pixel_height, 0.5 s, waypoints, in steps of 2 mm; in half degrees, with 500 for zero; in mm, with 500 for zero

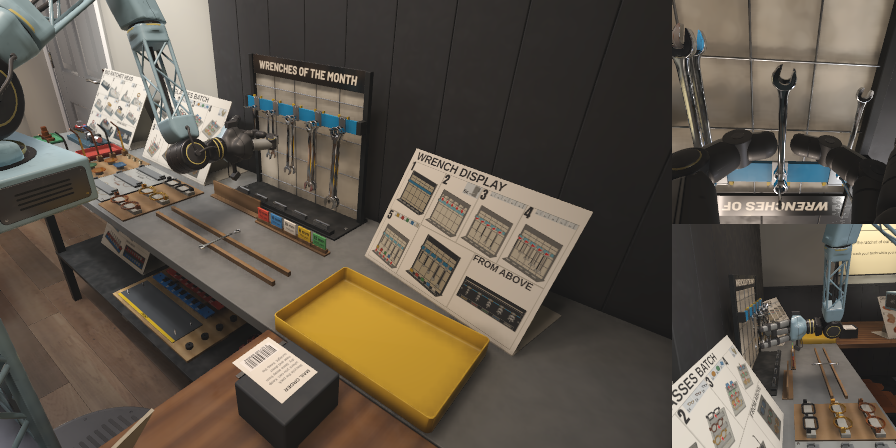R -193 370 1214, 62 3 79, -79 0 62, 12, tips 0 -19 157, 30 122 160, 0 16 160, -30 125 157. Camera 1437, 1 48 88, 100 -3 0

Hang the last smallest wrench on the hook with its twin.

R244148529447503543501t500499500i500501498m500500500r500499500
